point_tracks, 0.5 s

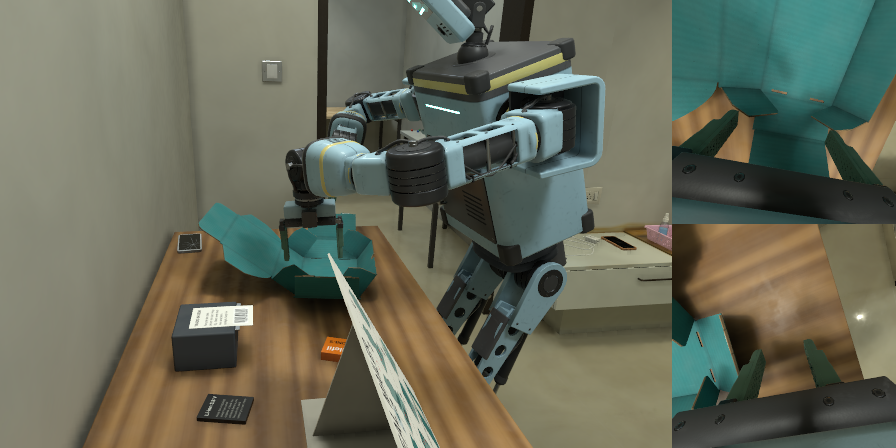R -19 -42 1527, -19 93 31, 0 -32 95, 50. L -51 67 1141, 6 94 32, 100 -5 -2, 110. Base. Camera 1333, 2 -94 -33
0: (336.5, 171.1, 1.490)
1: (328.7, 212.5, 1.494)
2: (329.0, 205.7, 1.560)
10: (308.5, 201.8, 1.102)
11: (340.9, 251.0, 1.140)
12: (283.9, 253.9, 1.142)
base: (0.000, 0.000, 0.000)

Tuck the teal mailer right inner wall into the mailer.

0: (337.1, 173.3, 1.480)
1: (329.0, 214.9, 1.485)
2: (329.5, 208.0, 1.551)
10: (303.2, 211.0, 1.109)
11: (338.7, 257.7, 1.144)
12: (282.4, 263.7, 1.151)
